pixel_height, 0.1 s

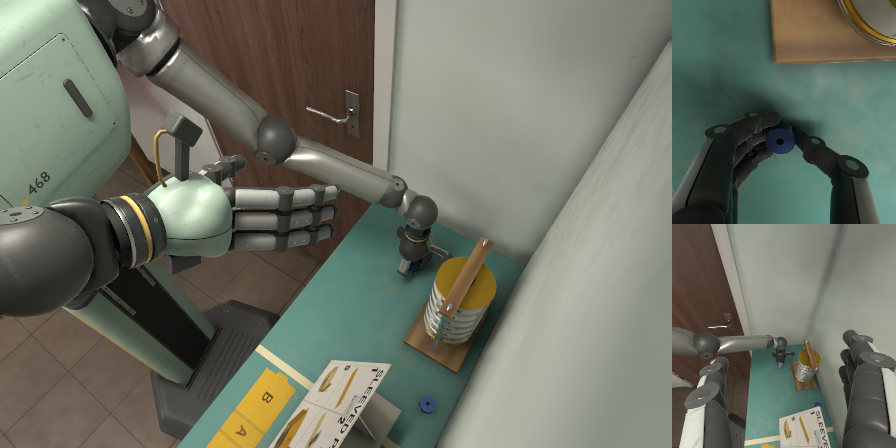R -88 341 298, 62 45 65, 76 -12 -64, 126, tips 0 -75 145, 23 74 147, 0 74 147, -23 74 147. L 144 969 546, 1 100 -1, -65 0 -76, 29, tips 0 20 144, 23 -13 144, 0 -26 147, -23 -18 145. Base. Camera 988, -5 81 58, 100 6 0

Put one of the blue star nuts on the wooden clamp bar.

R275186647500500500500 L411265018500500500485t500490497i500499501m500513497r500503499 B500500500
